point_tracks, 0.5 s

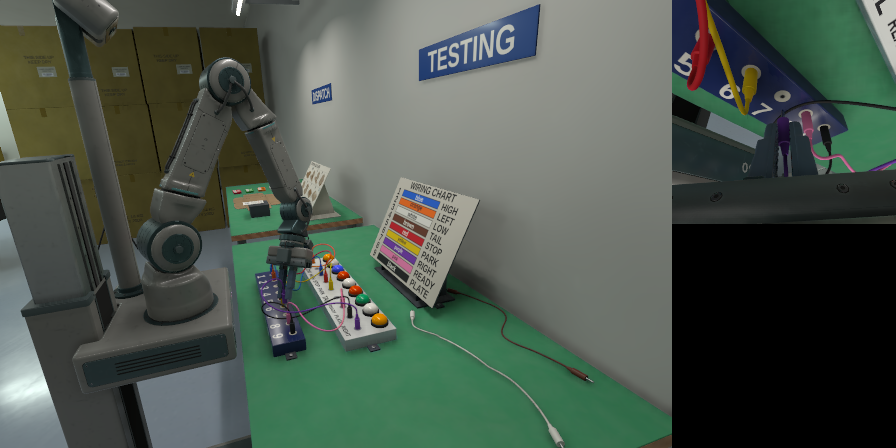R -132 181 933, -11 97 -20, 94 4 -34, 10. Base. Camera 514, -6 -96 -28
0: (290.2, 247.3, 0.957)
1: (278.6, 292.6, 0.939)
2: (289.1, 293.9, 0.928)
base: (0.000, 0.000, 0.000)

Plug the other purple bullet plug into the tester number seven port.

0: (291.1, 253.2, 0.962)
1: (281.3, 298.6, 0.942)
2: (288.3, 299.5, 0.935)
